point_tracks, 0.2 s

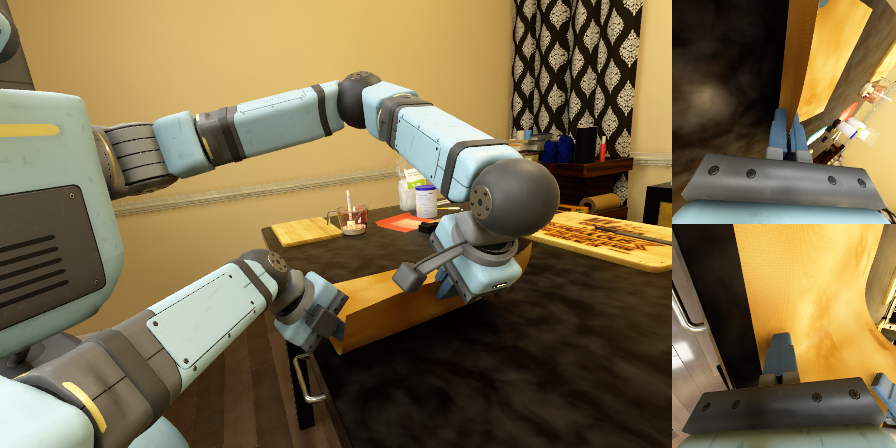R 14 169 531, 66 57 49, 57 -81 17, 0. L 154 85 462, -10 64 76, -30 -75 59, 2. Camera 310, -10 -96 -24
0: (287.7, 295.5, 0.472)
1: (340.1, 336.5, 0.529)
2: (347.2, 325.5, 0.533)
10: (487.1, 231.1, 0.370)
11: (444.3, 278.9, 0.468)
12: (452.1, 292.6, 0.456)

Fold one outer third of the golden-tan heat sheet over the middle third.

0: (289.8, 300.2, 0.474)
1: (341.1, 341.6, 0.531)
2: (348.3, 330.7, 0.534)
10: (488.8, 232.5, 0.371)
11: (445.9, 280.3, 0.469)
12: (453.3, 293.1, 0.457)
